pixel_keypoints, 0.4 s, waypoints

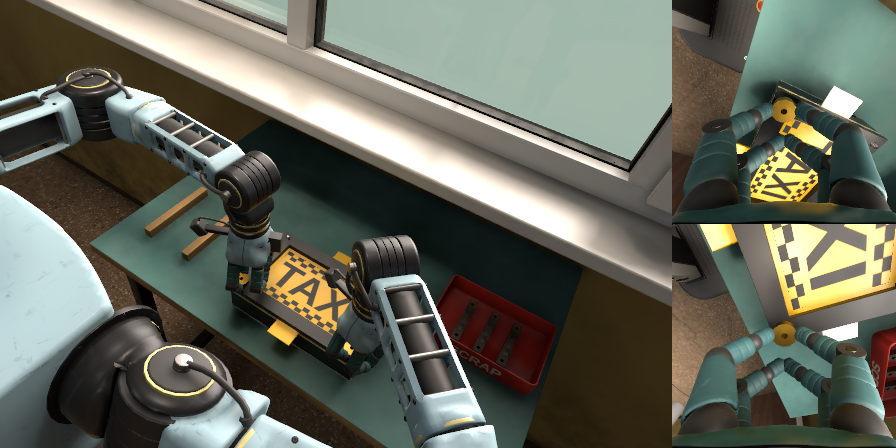R 36 202 722, -10 69 71, 75 -42 51, 18, tips 18 -17 129, 19 18 130, -19 5 126, -19 -5 126. L -142 95 802, -10 69 72, 14 -70 70, 19, tips 19 17 130, 19 -18 130, -19 -5 126, -19 6 126. Base. Camera 731, 10 -69 -72

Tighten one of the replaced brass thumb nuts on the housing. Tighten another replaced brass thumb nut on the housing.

R522631493504693511519701478t500527486i500460474m500474482r500526482 L405519484415589473401593498t500476488i500534481m500520487r500480488 B500500500
